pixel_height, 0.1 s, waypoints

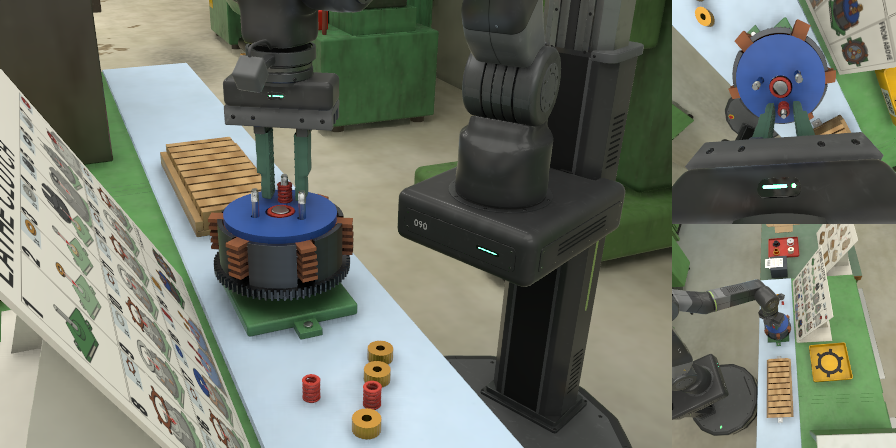R -55 308 735, 0 100 0, -99 0 17, 26. Base. Camera 429, 0 43 90, 100 0 0

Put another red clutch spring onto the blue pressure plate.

R284167143500501500500 B500500500
